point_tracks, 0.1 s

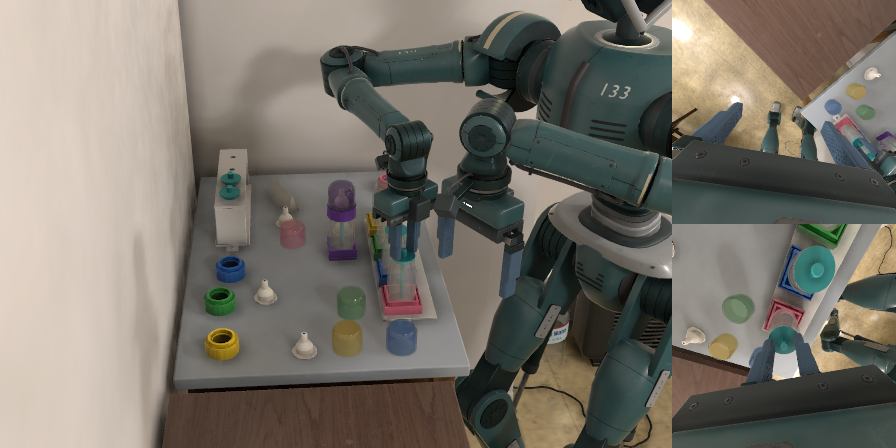R 119 43 1569, 0 86 51, 78 -32 54, 28. L 191 59 1217, 0 86 51, -59 -41 70, 110. Base. Camera 962, 0 -86 -51
0: (405.3, 187.4, 1.508)
1: (392.6, 252.0, 1.556)
2: (412.8, 242.8, 1.582)
10: (481.5, 189.2, 1.156)
11: (442.4, 246.2, 1.263)
12: (508.9, 288.4, 1.172)
base: (0.000, 0.000, 0.000)

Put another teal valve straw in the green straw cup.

0: (405.6, 181.1, 1.502)
1: (392.8, 246.2, 1.550)
2: (413.1, 237.1, 1.576)
